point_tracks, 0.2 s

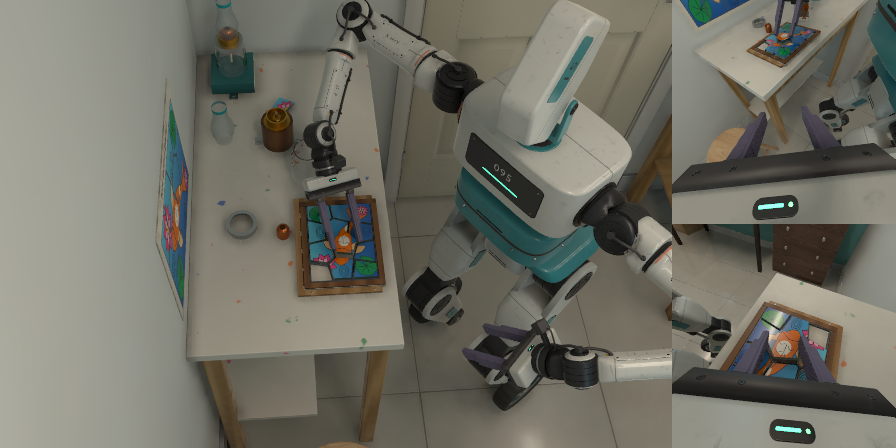R 23 39 1860, 24 96 16, -94 27 -19, 55. L 308 252 1661, -59 -8 81, 66 -63 42, 65. Base. Camera 2433, 2 -54 -84
0: (332.8, 190.9, 1.840)
1: (359.4, 234.8, 1.867)
2: (329.9, 243.3, 1.853)
10: (522.1, 352.3, 1.564)
11: (489.7, 327.0, 1.678)
12: (466.9, 354.3, 1.643)
base: (0.000, 0.000, 0.000)

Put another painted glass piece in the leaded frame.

0: (332.9, 191.6, 1.843)
1: (357.4, 236.0, 1.869)
2: (331.8, 243.3, 1.856)
10: (522.1, 352.2, 1.564)
11: (489.8, 326.9, 1.678)
12: (466.9, 354.3, 1.643)
